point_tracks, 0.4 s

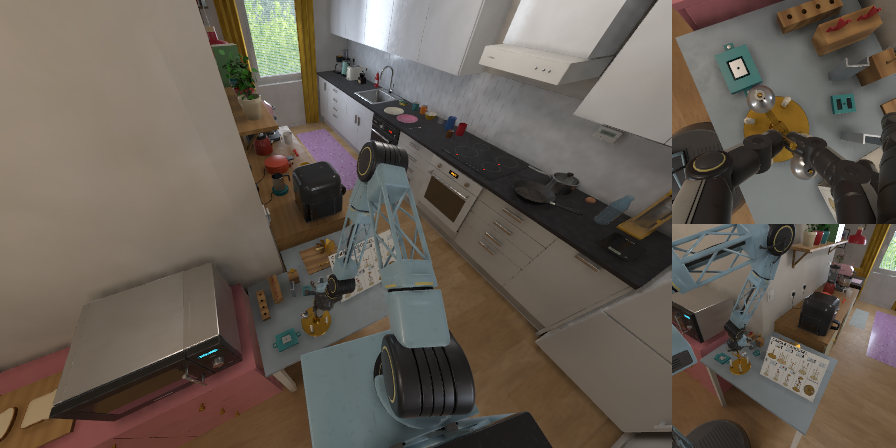R -93 381 1052, -41 56 72, 4 -78 62, 0, tips 0 -12 175, 30 107 171, 0 10 177, -30 95 176. Base. Camera 1237, 0 -68 -73
0: (324.9, 295.9, 0.965)
1: (315.0, 306.3, 1.046)
2: (315.4, 302.1, 1.058)
3: (0.000, -0.012, 0.175)
4: (0.030, 0.107, 0.171)
5: (0.000, 0.010, 0.177)
6: (-0.030, 0.095, 0.176)
base: (0.000, 0.000, 0.000)

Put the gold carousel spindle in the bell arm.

0: (324.1, 296.4, 0.970)
1: (313.9, 306.4, 1.050)
2: (314.3, 302.1, 1.063)
3: (0.000, 0.000, 0.170)
4: (0.030, 0.106, 0.171)
5: (0.000, -0.008, 0.169)
